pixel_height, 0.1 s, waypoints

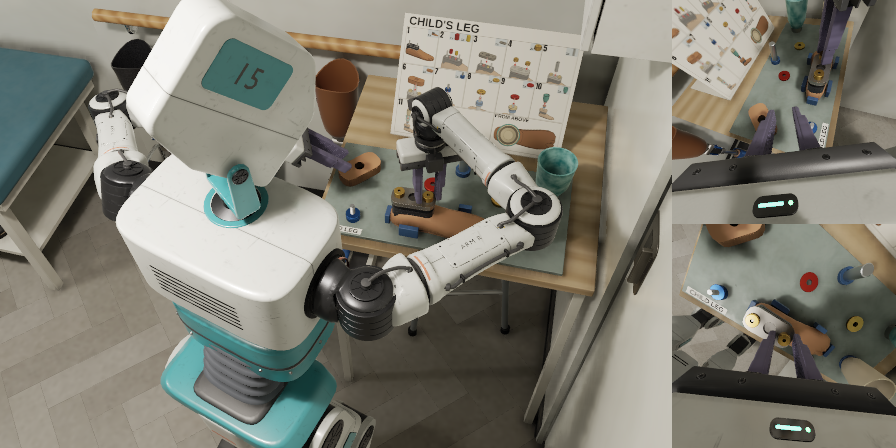R 116 1165 949, 0 100 0, 99 0 16, 32. L -67 1139 1039, 69 71 11, 16 0 -99, 32. Base. Camera 1285, -6 80 60, 100 7 0

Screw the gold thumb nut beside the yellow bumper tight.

R427194121499423500500 L342159147 B500500500
